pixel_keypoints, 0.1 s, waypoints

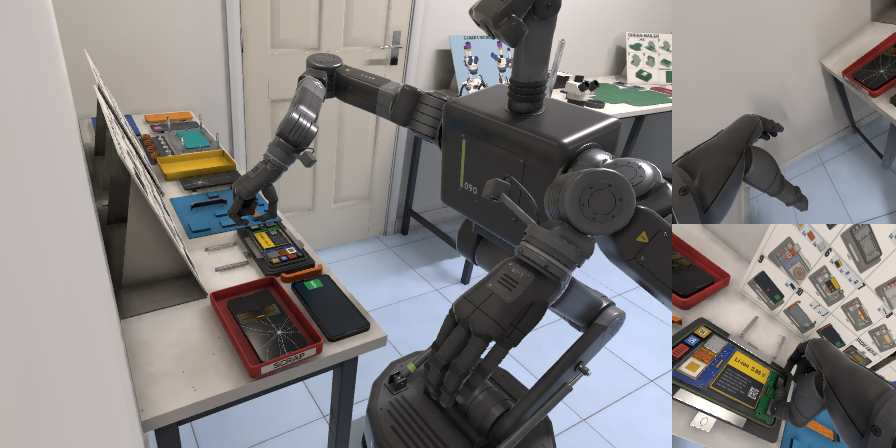R -178 -1 1023, -5 88 47, -89 18 -42, 13, tips 17 27 107, 18 67 108, 6 44 74, -10 40 66, -22 40 59. L 156 162 553, -5 87 49, 85 -21 47, 96, tips 15 12 123, 21 -106 124, 4 -106 125, -13 -107 122, -28 -104 102. Base. Camera 1341, 6 -87 -49

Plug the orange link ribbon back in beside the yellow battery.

R416419507426493508409498505t501500500i500500500m500500499r500501499l500500500 L653579501665679501594730501 B500500500
